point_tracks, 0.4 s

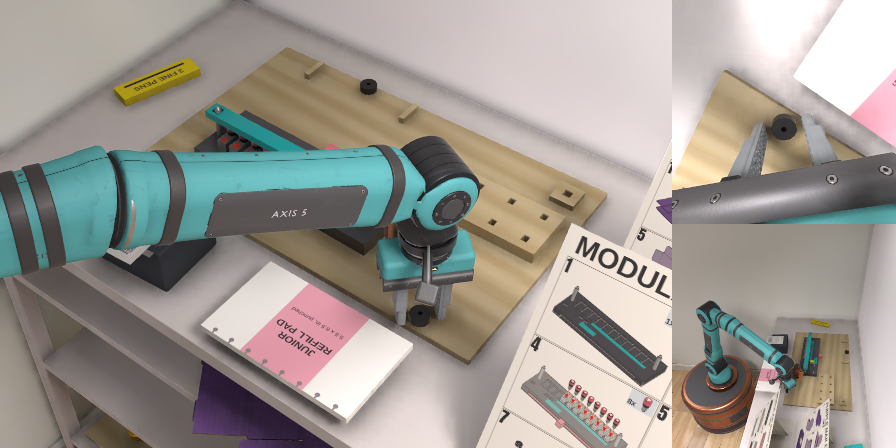R 107 111 1252, 0 70 71, -99 12 -11, 41. Camera 1820, -1 -70 -71
0: (425.4, 245.8, 1.166)
1: (442.6, 307.1, 1.256)
2: (395.8, 313.1, 1.249)

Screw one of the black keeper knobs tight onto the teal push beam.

0: (425.6, 248.0, 1.169)
1: (435.0, 310.0, 1.257)
2: (403.7, 314.0, 1.253)
